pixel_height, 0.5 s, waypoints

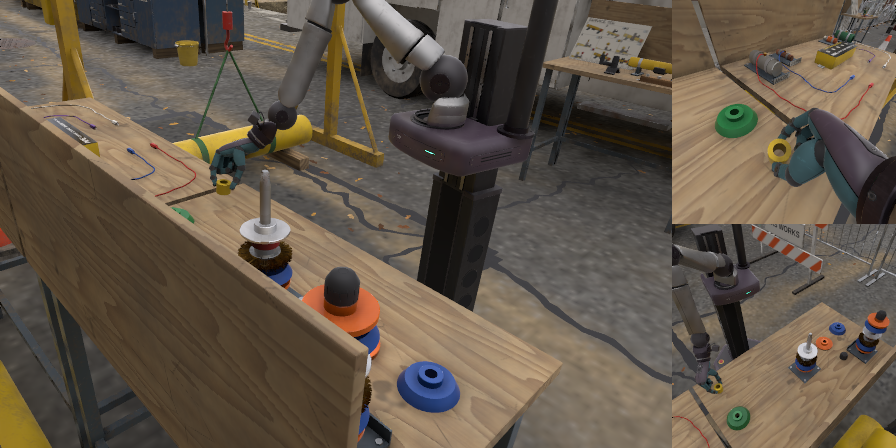R -261 588 1261, -17 87 -47, -94 0 34, 18, tips 13 22 124, 21 67 125, 6 44 66, -10 41 58, -21 41 53. Base. Camera 653, 3 48 88, 100 -6 0

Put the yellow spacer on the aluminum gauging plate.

R230169149500484500486t509528492i499474490m500501497r499501498l500501498 B499500500
